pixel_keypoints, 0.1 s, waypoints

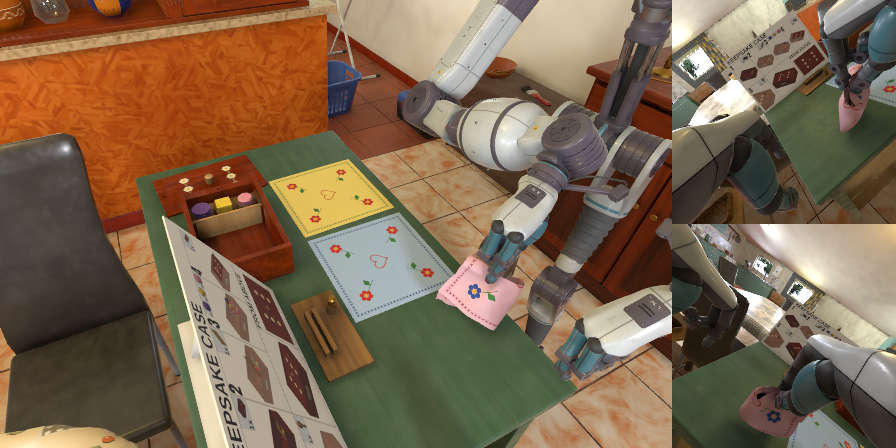R 278 83 746, -24 83 50, -75 17 -64, 0, tips 22 48 155, 26 67 156, 9 56 78. L 383 214 646, 0 75 67, 96 -19 21, 33, tips 21 -21 153, 21 -95 154, 9 -54 93. Base. Camera 695, 0 -74 -67

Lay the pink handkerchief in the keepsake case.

R662443480636531484629535484t501518494i502485494m500500500 L782636503761701501734713503t500499500i500501500m500500500 B500500500
